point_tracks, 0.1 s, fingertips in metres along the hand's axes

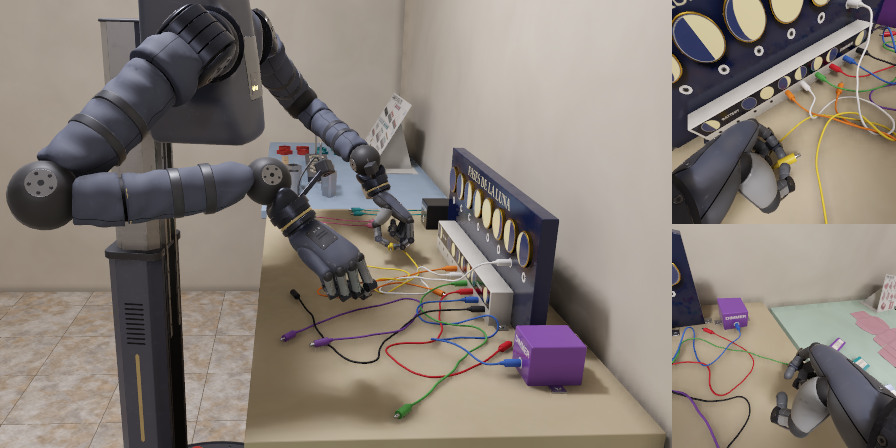R 23 113 1058, 22 83 51, 72 22 -66, 10, tips 17 29 107, 18 65 107, 7 43 74, -10 40 66, -21 39 59. L 127 61 1583, -22 97 -1, -97 -22 3, 0, tips 18 -36 106, 18 -57 108, 7 -45 63, -10 -42 56, -22 -42 51. Base. Camera 558, 2 -96 -30
0: (333.1, 231.8, 0.996)
1: (343.0, 292.1, 1.068)
2: (356.9, 297.7, 1.048)
3 thumb: (0.017, 0.029, 0.107)
4 index: (0.018, 0.065, 0.107)
5 middle: (0.007, 0.043, 0.074)
6 ring: (-0.010, 0.040, 0.066)
7 little: (-0.021, 0.039, 0.059)
10: (400.5, 199.1, 1.584)
11: (385.1, 248.0, 1.583)
12: (393.4, 249.9, 1.583)
13 thumb: (0.018, -0.036, 0.106)
14 index: (0.018, -0.057, 0.108)
15 middle: (0.007, -0.045, 0.063)
16 ring: (-0.010, -0.042, 0.056)
17 little: (-0.022, -0.042, 0.051)
base: (0.000, 0.000, 0.000)

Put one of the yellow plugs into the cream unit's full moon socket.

0: (333.2, 232.0, 0.996)
1: (343.2, 292.3, 1.068)
2: (357.0, 297.9, 1.048)
5 middle: (0.007, 0.043, 0.073)
7 little: (-0.021, 0.039, 0.058)
10: (398.9, 198.8, 1.583)
11: (388.1, 249.0, 1.574)
12: (396.1, 250.1, 1.580)
13 thumb: (0.021, -0.058, 0.090)
14 index: (0.025, -0.034, 0.090)
16 ring: (-0.011, -0.042, 0.056)
17 little: (-0.021, -0.041, 0.052)
